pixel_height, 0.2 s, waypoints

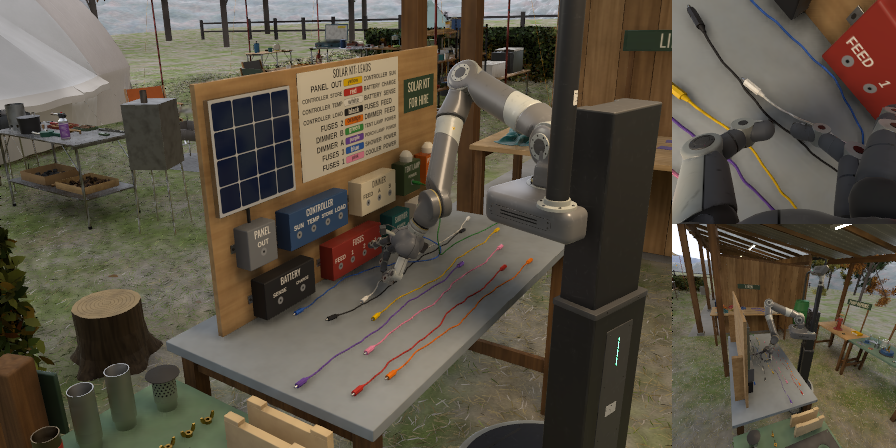R 112 785 1751, -53 83 15, -8 -23 97, 18, tips 0 -24 158, 30 124 158, 0 18 159, -30 123 158. Base. Camera 851, -1 33 94, 100 4 0

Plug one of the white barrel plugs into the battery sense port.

R381274065499482497501i500501498m500502501r500501500 B500500500
